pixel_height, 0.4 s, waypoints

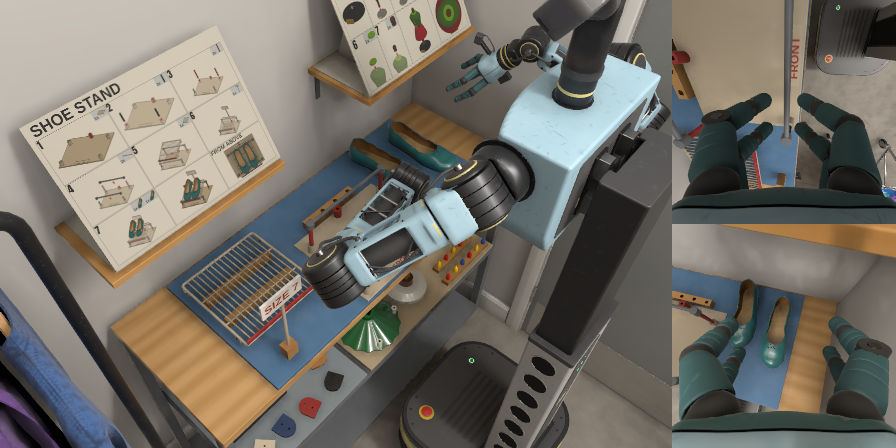R 312 972 1345, -62 71 33, 47 0 88, 93, tips 19 -55 131, 19 54 131, -19 54 131, -19 -54 131. L 109 1108 920, -10 99 12, 72 16 -68, 26, tips 19 21 131, 19 -21 131, -19 -21 131, -19 21 131. Base. Camera 1253, -2 75 66, 100 2 0

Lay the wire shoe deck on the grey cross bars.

R462081282500500500501t500500500i500500500m500500500r500500500 L393239145500500500501t500500500i500501500m500501500r500500500 B456531500
